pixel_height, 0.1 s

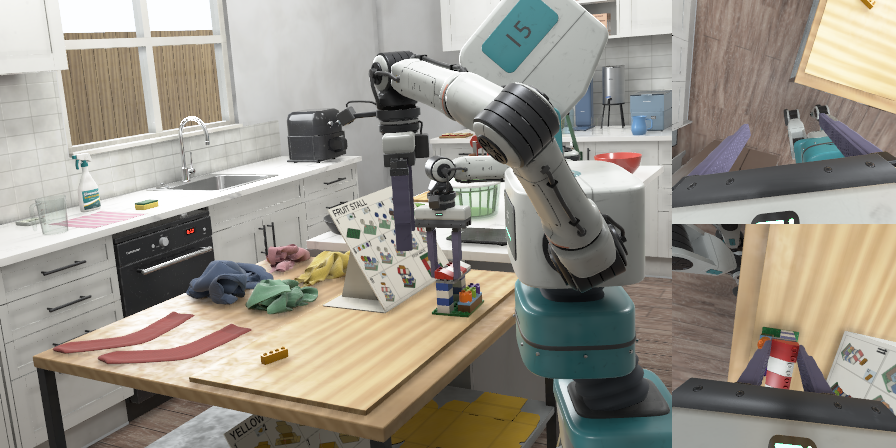R 229 539 1908, 0 100 0, -89 0 46, 47. L 91 286 1268, 0 100 0, 12 0 99, 128. Base. Camera 657, -2 20 98, 100 8 0

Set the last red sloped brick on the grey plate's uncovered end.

R445274113500500500489 L405232371 B500500500
